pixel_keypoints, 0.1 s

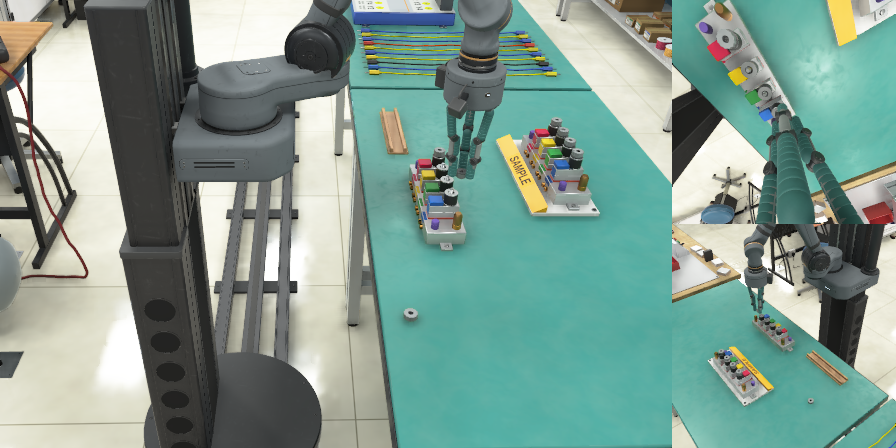R 233 -103 1233, -2 81 58, 96 -15 23, 21. Base. Camera 759, 3 -81 -58

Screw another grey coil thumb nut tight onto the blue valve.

R628330498611421496626415500 B500500500
